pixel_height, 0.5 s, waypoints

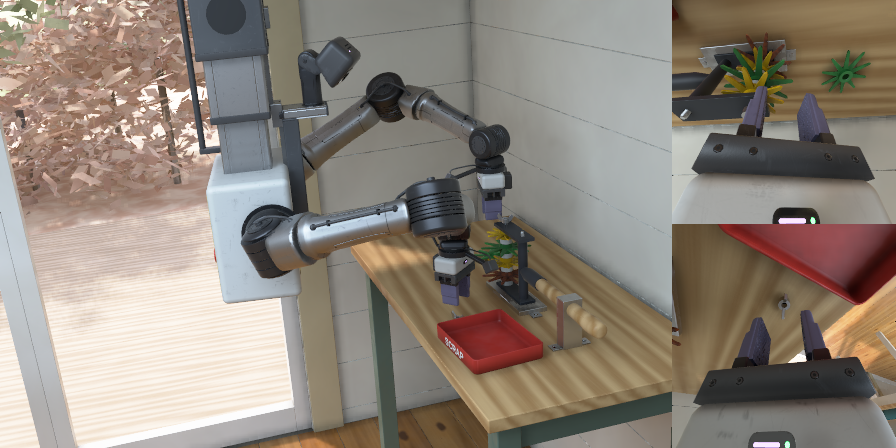R 198 802 1718, 0 100 0, -59 0 -81, 40. L 316 672 1897, 0 100 0, 3 0 100, 40. Base. Camera 868, -3 33 94, 100 10 0

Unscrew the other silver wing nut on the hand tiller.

R455294067500500500501 L500214196500501500501 B499500500
